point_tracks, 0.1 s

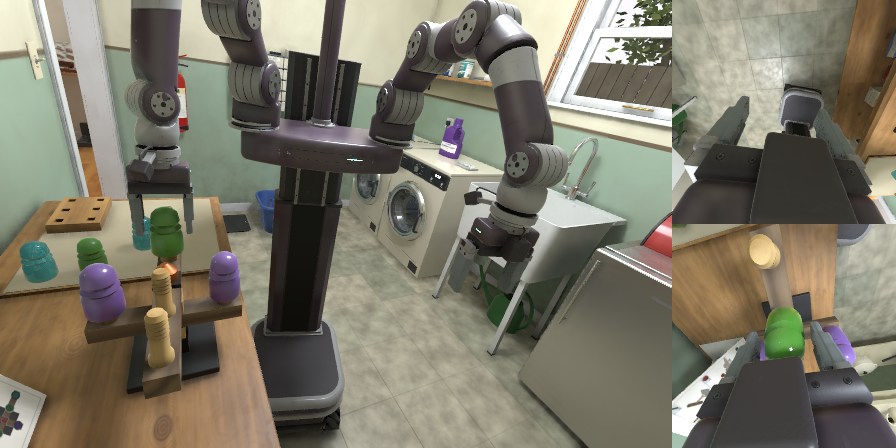R -325 5 591, -12 91 39, 92 -5 40, 72. L 266 109 568, -15 88 45, -98 -6 -21, 94. Base. Camera 1351, 15 -88 -45
0: (158.4, 163.5, 0.544)
1: (136.3, 226.9, 0.572)
2: (191.0, 224.5, 0.609)
10: (506.3, 224.9, 0.513)
11: (452.2, 281.6, 0.556)
12: (506.9, 282.7, 0.579)
base: (0.000, 0.000, 0.000)

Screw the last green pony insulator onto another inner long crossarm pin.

0: (156.5, 142.4, 0.530)
1: (134.0, 207.9, 0.560)
2: (189.9, 207.1, 0.595)
10: (506.2, 224.6, 0.514)
11: (452.2, 281.3, 0.556)
12: (506.9, 282.5, 0.580)
